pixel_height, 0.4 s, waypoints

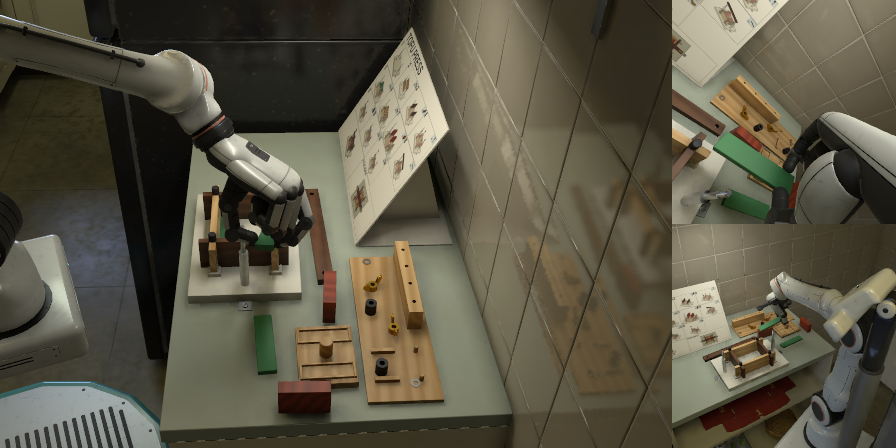R -84 789 919, -3 95 -30, 100 0 -9, 12, tips 25 42 155, 25 88 156, 9 64 89, -14 61 79, -31 60 72. Base. Camera 950, 2 62 78, 100 -3 0

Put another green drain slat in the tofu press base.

R254198192477488501488t501519492i504482491m500500500r500500500l501500500
